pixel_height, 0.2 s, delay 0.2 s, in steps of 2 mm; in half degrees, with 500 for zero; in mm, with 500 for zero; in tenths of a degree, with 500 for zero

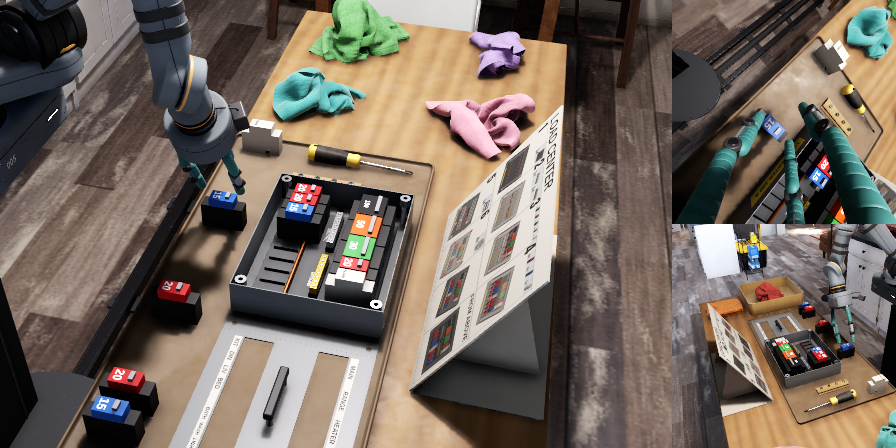R -165 890 1166, 10 88 46, 20 -47 86, 62. Base. Camera 1837, 2 65 76, 100 -3 0

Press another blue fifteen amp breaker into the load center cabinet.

R223187460500500500500
